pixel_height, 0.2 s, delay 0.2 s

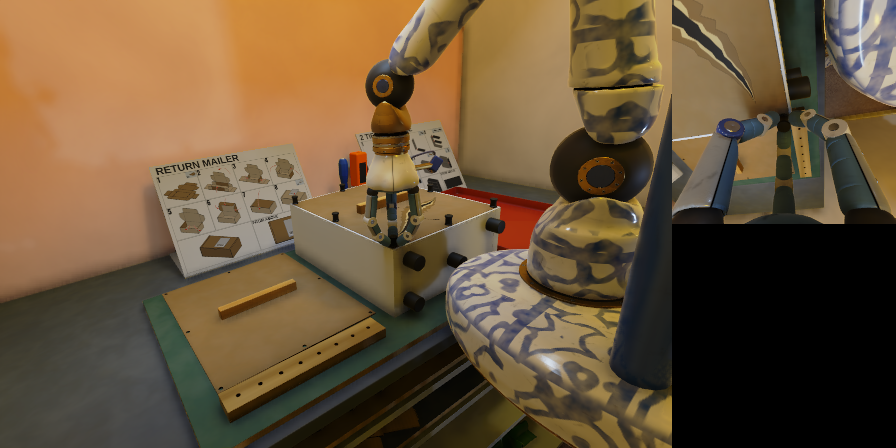R 83 261 608, 1 100 0, -9 0 -100, 13, tips 0 -14 147, 13 7 147, -13 7 147. Base. Camera 434, -3 35 93, 100 7 0

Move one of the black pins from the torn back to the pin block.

R393238168500500500487t500511494i487492493m513493492 B500500500
